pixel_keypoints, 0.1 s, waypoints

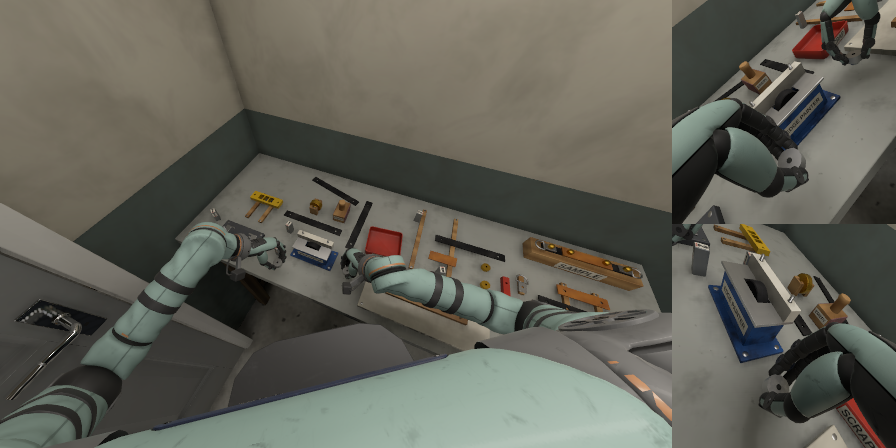R 29 132 640, -26 60 76, -21 -80 56, 15, tips 13 23 104, 19 50 105, 3 52 105. L -161 107 619, 20 69 69, -63 63 -45, 16, tips 13 -24 104, 17 -53 105, 3 -54 105. Base. Head -12 53. Camera 644, 0 -58 -81

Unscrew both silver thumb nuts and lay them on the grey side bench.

R522544543510579544508569531t501523492i498489496m501490496 L427532575441574571447566560t502482493i500512496m500506498 B500500500 E501499
